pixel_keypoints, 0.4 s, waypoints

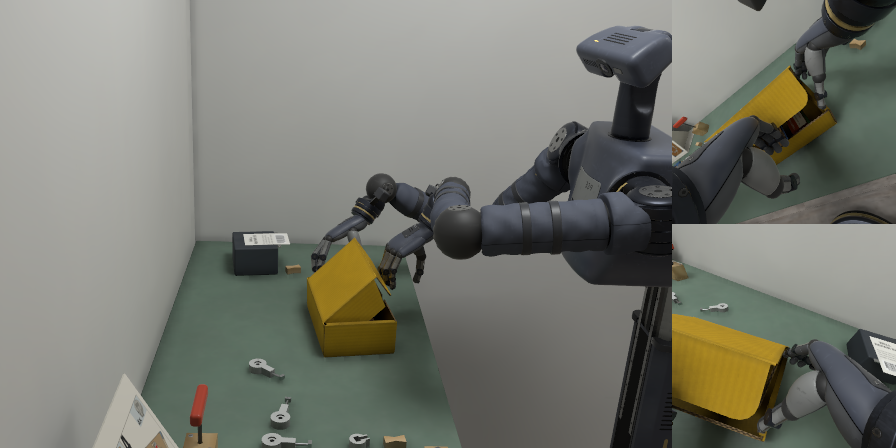R 14 111 1827, 4 100 -8, -99 3 -13, 96, tips 19 -9 124, 23 104 125, 4 100 126, -12 102 121, -27 100 104. L 149 121 1738, 3 93 36, 99 -8 13, 42, tips 15 -18 125, 21 -76 126, 4 -73 125, -12 -77 122, -27 -79 109. Base. Camera 1678, 4 -94 -35

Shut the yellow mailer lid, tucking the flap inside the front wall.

R502502502526576502483580503t496503501i498496501m500501500r500500500l500502500 L552514500567587500537591500t500500500i500500500m500493501r500500500l500500500 B500500500
